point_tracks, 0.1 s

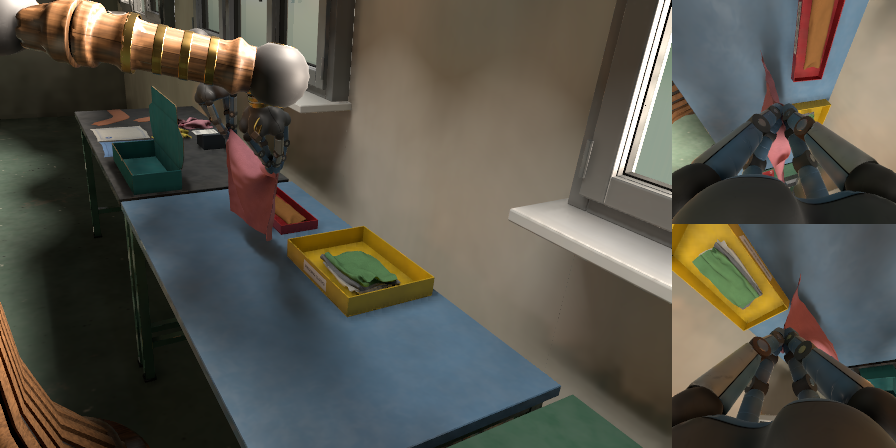R -169 -160 1510, 10 79 60, -65 -40 64, 0, tips 0 -9 183, 10 1 184, -1 11 184, -12 -2 182. L -342 -297 1796, 27 89 37, 25 -44 86, 3, tips 0 9 183, 11 -3 184, 2 -14 181, -10 -1 184. Base. Camera 808, 6 -91 -40
0: (264.4, 123.7, 1.438)
1: (274.6, 165.0, 1.503)
2: (270.2, 162.4, 1.517)
3: (0.000, -0.009, 0.183)
4: (0.010, 0.001, 0.184)
5: (-0.001, 0.011, 0.184)
6: (-0.012, -0.002, 0.182)
10: (215.2, 93.9, 1.752)
11: (229.9, 129.3, 1.806)
12: (226.9, 131.4, 1.786)
13: (0.000, 0.009, 0.183)
14: (0.011, -0.003, 0.184)
15: (0.002, -0.014, 0.181)
16: (-0.010, -0.001, 0.184)
base: (0.000, 0.000, 0.000)

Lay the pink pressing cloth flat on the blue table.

0: (267.3, 125.4, 1.443)
1: (277.2, 166.7, 1.508)
2: (272.3, 164.6, 1.520)
3: (0.000, 0.006, 0.175)
4: (-0.011, 0.000, 0.173)
5: (0.000, -0.011, 0.173)
6: (0.007, 0.000, 0.171)
10: (217.2, 95.4, 1.757)
11: (231.5, 130.7, 1.811)
12: (228.9, 132.6, 1.794)
13: (0.000, -0.007, 0.175)
14: (-0.010, 0.000, 0.174)
15: (0.000, 0.002, 0.171)
16: (0.010, 0.000, 0.174)
